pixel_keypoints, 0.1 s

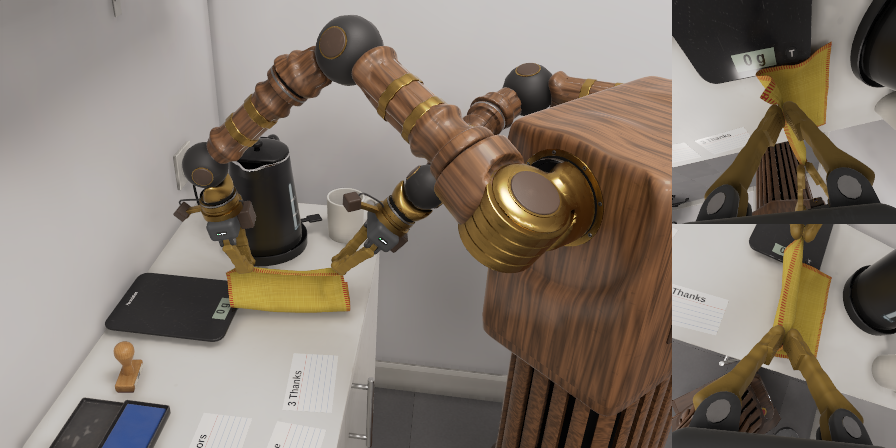R 9 70 1163, -67 62 41, 4 -52 85, 1. L -160 69 1168, 21 77 60, 5 -62 78, 1. Camera 1503, 0 -85 -52

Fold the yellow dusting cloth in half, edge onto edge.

R550499523503567522504553526 L390475525412547523411556527
